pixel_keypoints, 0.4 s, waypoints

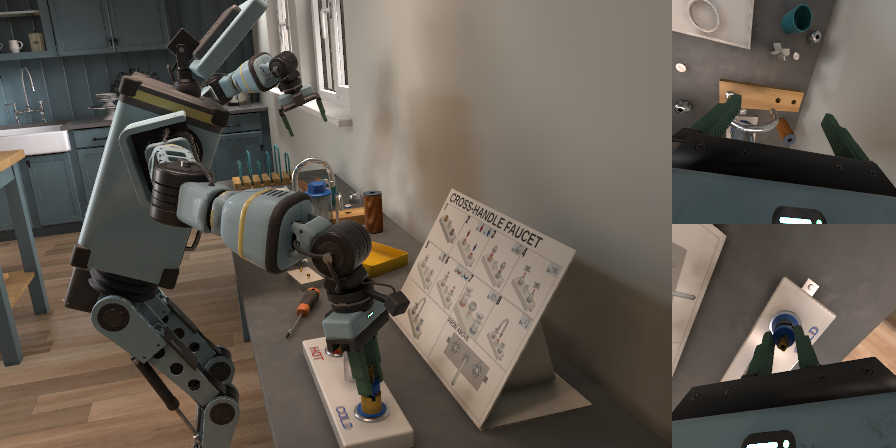R 51 234 892, 21 96 20, -49 28 -83, 28. L -93 -324 1949, 35 85 40, 90 -42 10, 110. Base. Camera 570, -7 -95 -29

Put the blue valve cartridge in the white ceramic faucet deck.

R517626502535732490529741515 L457300500 B500500500
